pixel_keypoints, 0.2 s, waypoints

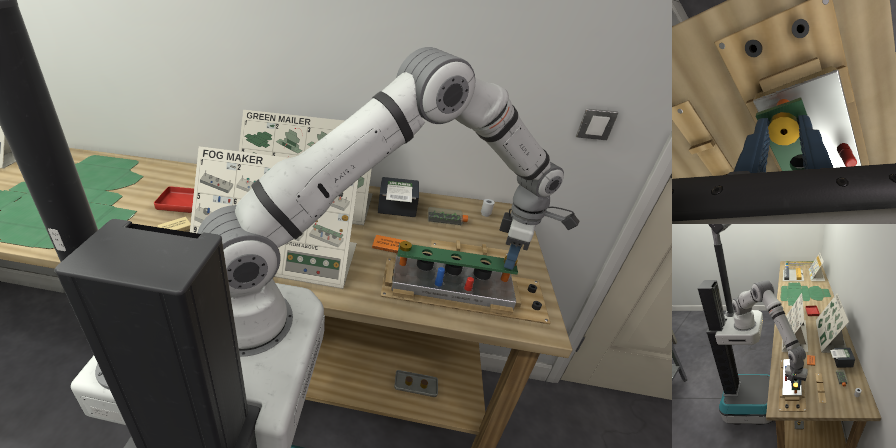R 417 84 1010, -3 82 57, -46 49 -74, 27. Base. Camera 734, 3 -82 -57

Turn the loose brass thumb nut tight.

R687489499676549487670554512 B500500500
